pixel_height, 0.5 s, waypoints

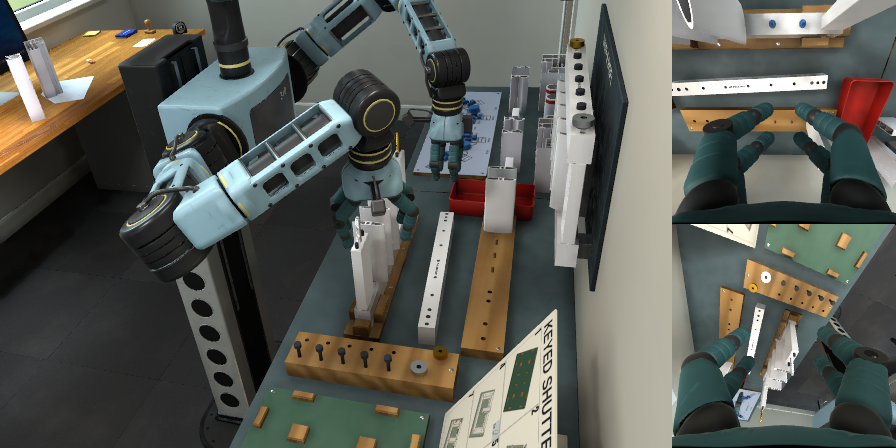R 6 515 748, -1 99 17, -100 1 -7, 69, tips 19 -43 131, 19 43 131, -19 43 131, -19 -43 131. L 168 629 1104, -1 100 -1, 31 2 95, 22, tips 19 19 132, 19 -19 131, -19 -19 131, -19 19 131. Base. Camera 834, -6 56 83, 99 10 0

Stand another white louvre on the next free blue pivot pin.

R375227318500500500501t500499499i500500500m500500500r500500500 L498167179501499499499t500500500i500499499m500500500r500500500 B500500500
